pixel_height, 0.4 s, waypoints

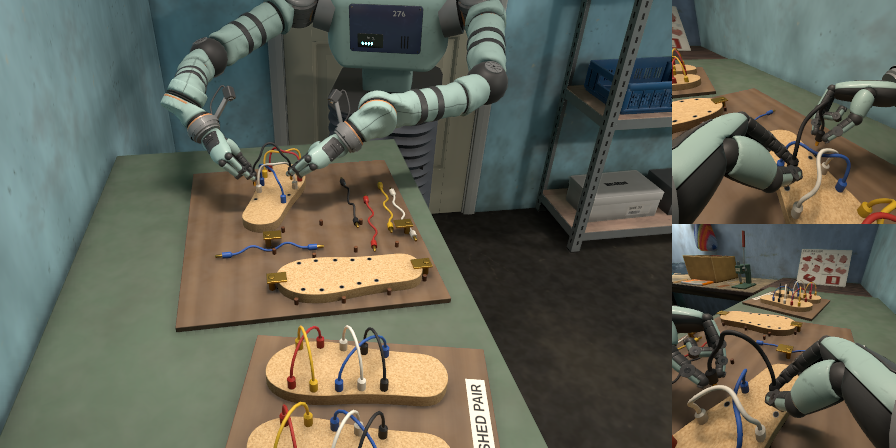R -170 544 987, 68 74 5, 7 0 -100, 1, tips 13 30 104, 13 48 105, 6 38 53. L -89 543 1004, -74 61 28, 33 -4 94, 0, tips 13 -31 104, 13 -49 105, 6 -38 52. Base. Camera 632, 0 56 83, 100 0 0

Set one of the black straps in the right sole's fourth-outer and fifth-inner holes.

R251185065501498494499t501514495i502487495m500500500 L289182062499501509499t501488496i502513495m500500500 B500500500
